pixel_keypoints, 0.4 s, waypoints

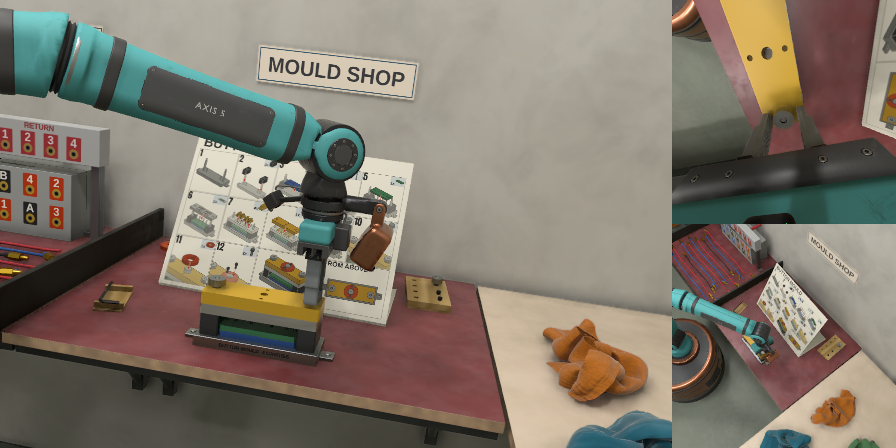R -35 106 948, -12 96 24, 16 -22 96, 35. Base. Camera 444, 11 -96 -24

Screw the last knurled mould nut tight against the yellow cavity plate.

R485490498491609512463592487 B500500500
